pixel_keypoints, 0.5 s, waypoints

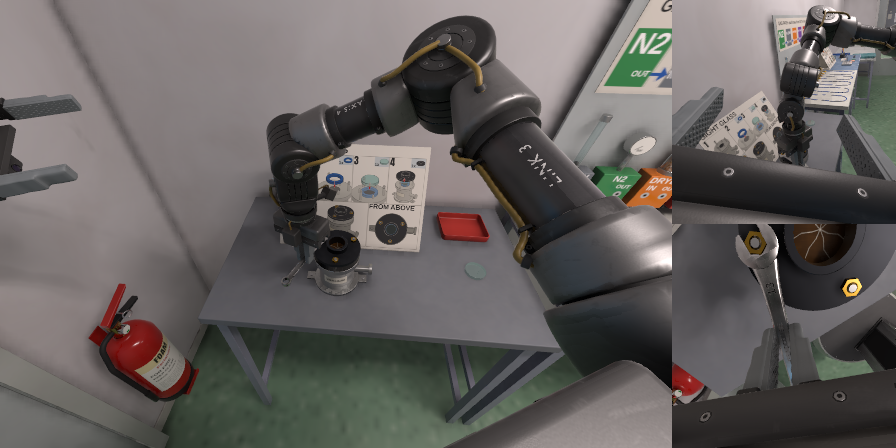R -71 73 646, 1 73 68, 87 33 -36, 12. L -340 -109 350, 94 -26 22, 33 85 -41, 110. Base. Camera 635, 0 -73 -68

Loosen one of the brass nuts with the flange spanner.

R462487504464542500470548506 L124397500 B500500500
